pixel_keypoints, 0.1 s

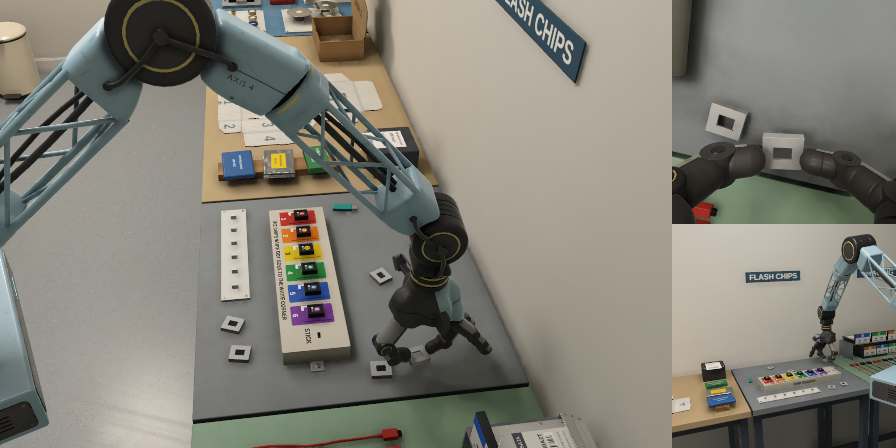R 142 223 1100, -1 78 62, 94 -21 28, 28, tips 0 -28 158, 30 115 165, 0 23 160, -30 113 166. Camera 899, 1 -78 -62

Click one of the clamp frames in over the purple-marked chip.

R555585508542662510560656505t500507498i500496503m500489495r500497502
